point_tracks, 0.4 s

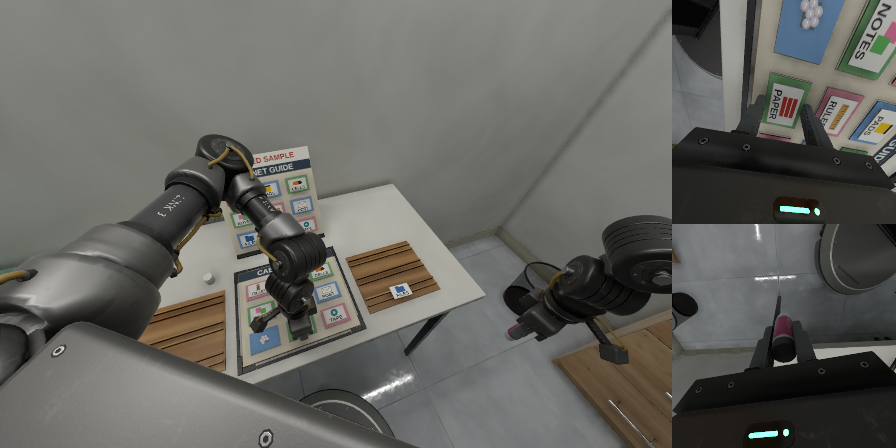R 417 238 510, 0 69 73, -87 35 -33, 25. L -92 268 599, -1 69 73, -34 -69 64, 49. Base. Head 16 47. Camera 639, 0 -68 -73
0: (558.9, 306.3, 0.422)
1: (526.2, 323.6, 0.517)
2: (514.2, 333.7, 0.502)
10: (294.5, 305.0, 0.512)
11: (297.1, 311.9, 0.621)
12: (303.4, 337.4, 0.577)
base: (0.000, 0.000, 0.000)
head: (0.281, 0.819)

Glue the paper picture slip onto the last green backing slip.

0: (559.0, 306.4, 0.422)
1: (523.0, 326.4, 0.513)
2: (517.7, 330.9, 0.506)
10: (293.7, 304.8, 0.499)
11: (297.9, 313.5, 0.607)
12: (304.1, 339.4, 0.560)
